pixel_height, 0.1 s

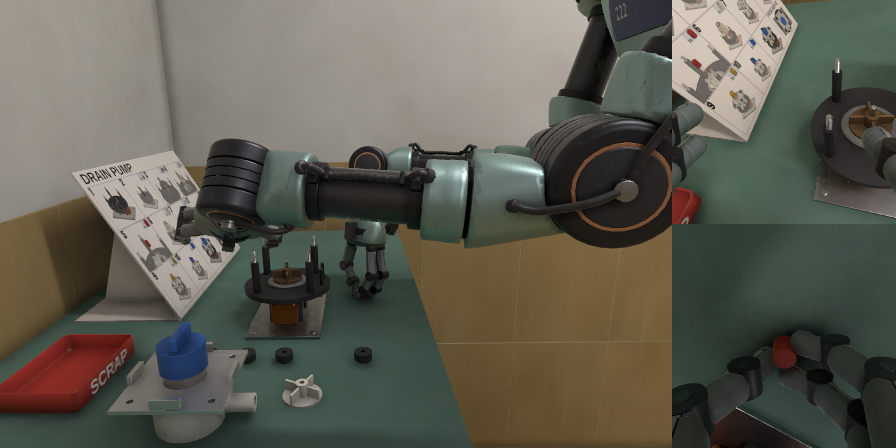R 35 331 797, -10 99 -9, 67 0 -74, 2, tips 0 -11 146, 12 12 146, -12 3 145. L -162 173 632, -28 45 85, 95 23 19, 104, tips 0 61 146, 12 -60 147, -12 -60 147. Base. Camera 349, -1 24 97, 100 3 0

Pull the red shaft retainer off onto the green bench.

R360289017500500500498t500506498i500492497m500499499 L228236176500500500501t500500500i500500500m500500500 B500500500
